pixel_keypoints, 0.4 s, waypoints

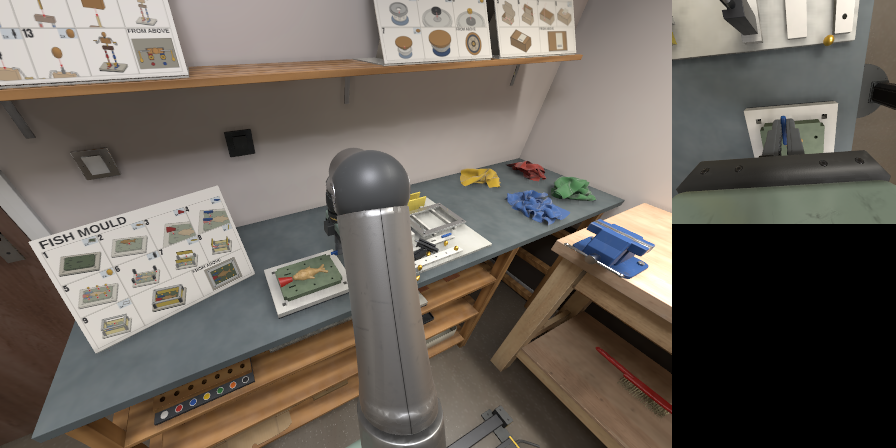R 12 78 826, 1 80 60, 41 55 -73, 7. Base. Camera 1510, 0 -80 -60

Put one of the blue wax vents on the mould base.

R464502461466547460469552468
